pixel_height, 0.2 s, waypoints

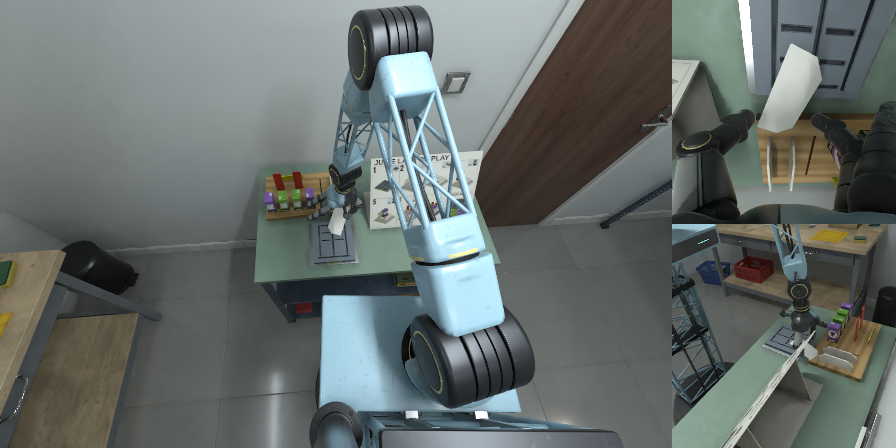R 16 1002 624, -5 100 8, -100 -4 -9, 76, tips 0 -51 176, 30 122 159, 0 48 178, -30 123 159. Base. Camera 1069, 0 87 49, 100 0 0

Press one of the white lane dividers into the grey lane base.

R339212054t500500500i500503497m500500500r500502498 B500500500
